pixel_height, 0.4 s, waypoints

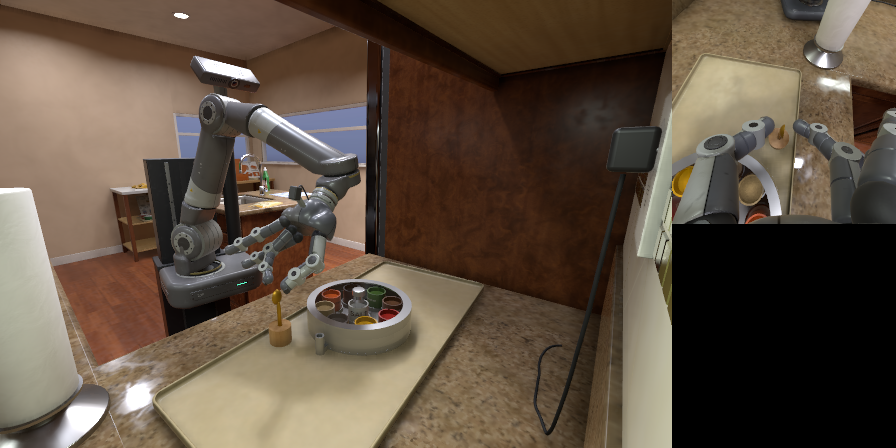R -111 233 537, -43 68 -59, -84 -6 54, 24, tips 0 -25 176, 30 125 157, 0 23 178, -30 124 157. Camera 371, 0 24 97, 100 1 0

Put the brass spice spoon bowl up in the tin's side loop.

R279284121500500500501t500501500i500500500m500499500r500500500
